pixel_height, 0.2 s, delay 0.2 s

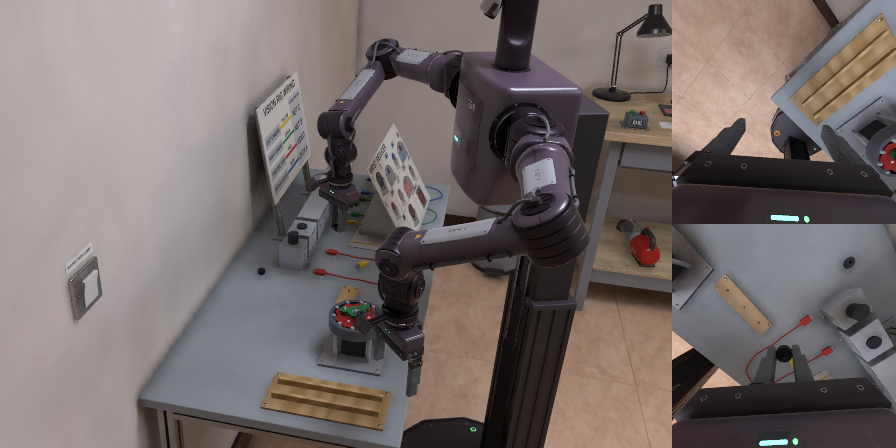R 32 885 1656, -1 100 0, -66 -1 75, 22. L 145 898 1076, 1 100 1, -47 0 88, 109. Base. Camera 1069, 1 47 88, 100 -3 0

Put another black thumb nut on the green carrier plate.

R342242189500469500478 L394370171500500500500
